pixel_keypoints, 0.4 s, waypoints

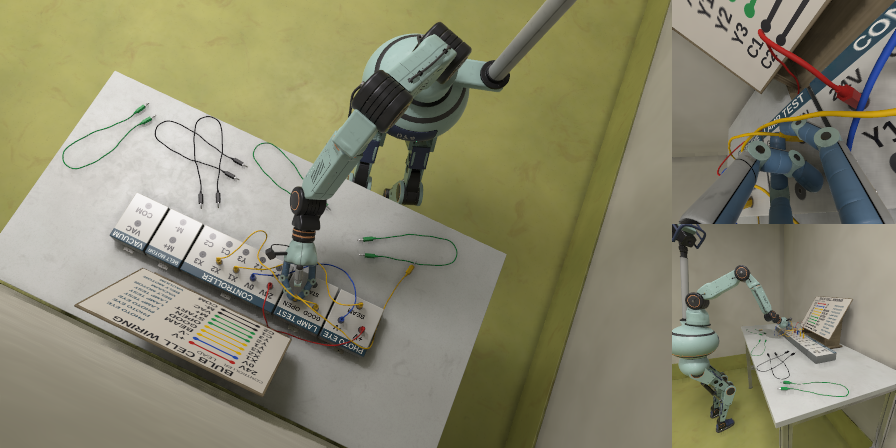R -105 187 1457, -14 97 18, -4 -19 98, 15, tips 0 28 100, 10 -3 145, -8 -4 145. Base. Camera 1531, 11 -30 -95

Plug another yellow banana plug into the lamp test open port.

R465538492459606498460603488t500499499i486507495m509504497 B500500500
